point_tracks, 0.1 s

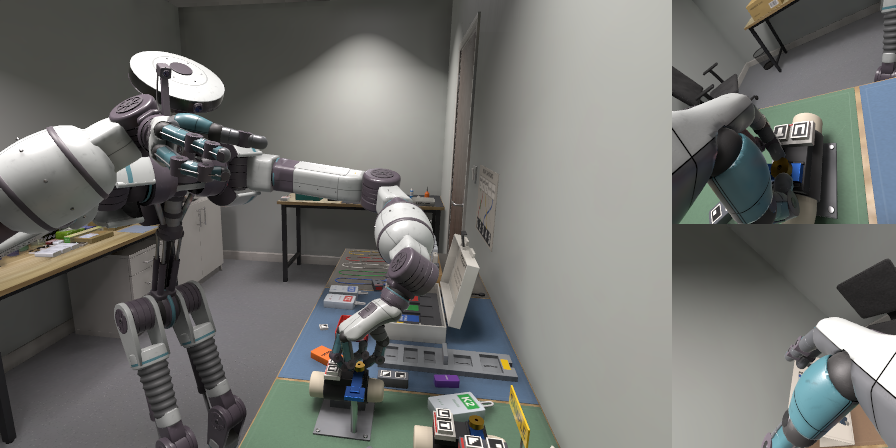R -137 -104 596, 97 21 -11, -18 34 -92, 119, tips 21 -14 152, 30 130 154, 6 130 155. L 52 324 941, 0 98 21, 94 -8 34, 9, tips 25 -37 132, 26 -77 136, 9 -56 79. Base. Camera 626, 0 -97 -22
0: (159.2, 133.3, 0.610)
1: (255.4, 141.3, 0.661)
2: (216.3, 159.3, 0.532)
3: (0.021, -0.014, 0.152)
4: (0.030, 0.130, 0.154)
5: (0.006, 0.130, 0.155)
10: (358.7, 318.6, 0.916)
11: (364.3, 367.6, 0.946)
12: (352.2, 370.1, 0.936)
13: (0.025, -0.037, 0.132)
14: (0.026, -0.077, 0.136)
15: (0.009, -0.056, 0.079)
base: (0.000, 0.000, 0.000)

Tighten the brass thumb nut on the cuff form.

0: (159.0, 133.4, 0.609)
1: (255.4, 141.4, 0.660)
2: (216.3, 159.3, 0.532)
10: (357.7, 319.1, 0.914)
11: (361.7, 369.4, 0.939)
12: (352.7, 368.8, 0.941)
13: (0.025, -0.042, 0.131)
14: (0.027, -0.068, 0.132)
15: (0.009, -0.055, 0.079)
